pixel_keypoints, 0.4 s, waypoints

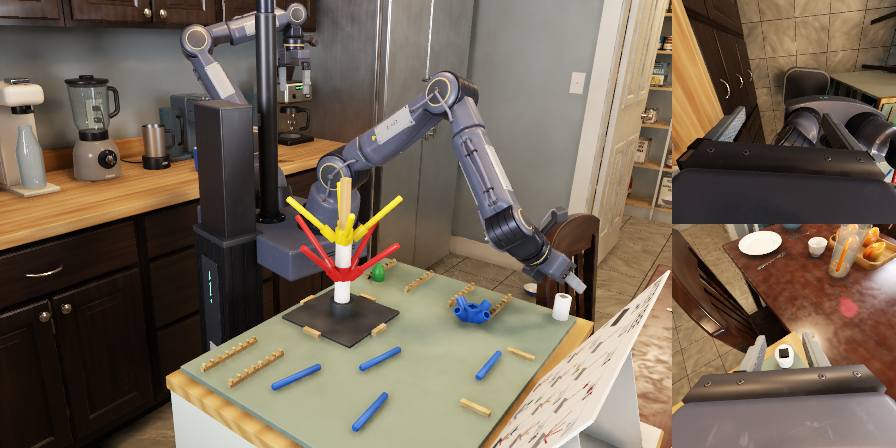R 488 120 1135, 72 50 48, 37 31 -88, 52. L -135 -438 1748, -2 94 33, 66 26 -70, 110. Base. Camera 580, 2 -94 -33

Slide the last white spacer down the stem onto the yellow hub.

R695578516712604516737626518 B500500500
